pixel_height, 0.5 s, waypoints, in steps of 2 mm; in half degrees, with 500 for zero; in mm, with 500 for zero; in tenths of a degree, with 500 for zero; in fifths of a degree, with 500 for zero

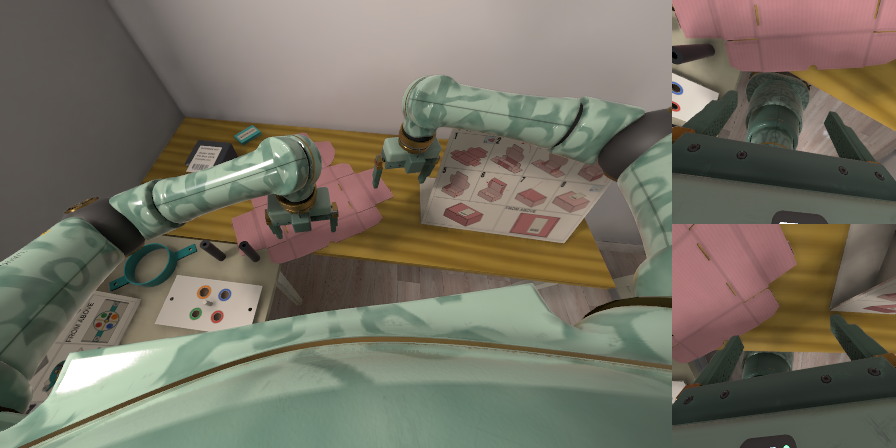R 160 450 366, 0 100 0, 99 0 13, 110. L -67 452 226, 0 100 0, 99 0 14, 110. Base. Head -8 62. Camera 1402, 0 88 47, 100 0 0

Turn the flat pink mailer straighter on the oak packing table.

R398179476 L305229475 B524510475
